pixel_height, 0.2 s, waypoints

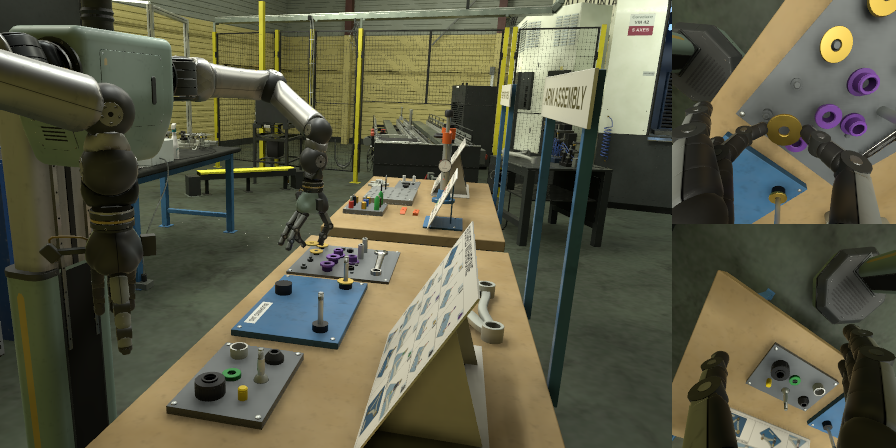R -316 349 752, -1 100 0, -45 -1 89, 126, tips 0 -75 145, 23 74 147, 0 74 147, -23 74 147. L -56 424 1484, 0 100 1, 90 0 44, 36, tips 0 28 145, 23 -85 142, 0 -26 146, -23 -79 144. Base. Camera 499, 1 24 97, 100 -3 0

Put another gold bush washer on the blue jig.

R119321149500500500500i500500500m500500500r500500500 L312242083500500500485t500491498i500502501m500513496r500502501 B500500500
